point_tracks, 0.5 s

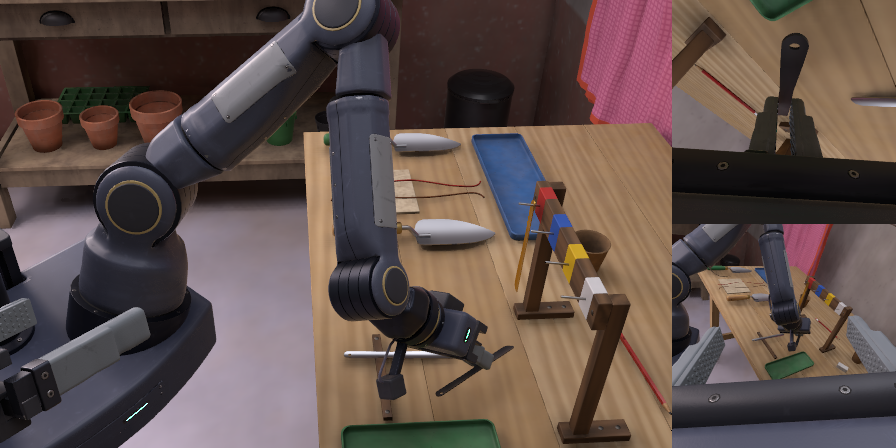R -178 66 490, 54 -31 78, 82 -1 -57, 110. L 181 171 946, 65 45 61, -67 -5 75, 10. Camera 773, 0 -80 -60
0: (-116.3, 416.3, 0.396)
1: (10.8, 316.2, 0.527)
2: (132.4, 329.6, 0.453)
10: (422.3, 322.3, 0.873)
11: (467.0, 354.5, 0.958)
12: (486.2, 358.9, 0.935)

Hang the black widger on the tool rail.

0: (-116.5, 416.1, 0.396)
1: (10.8, 316.1, 0.527)
2: (132.3, 329.4, 0.453)
10: (428.3, 291.6, 0.855)
11: (471.4, 339.6, 0.931)
12: (484.9, 331.5, 0.925)
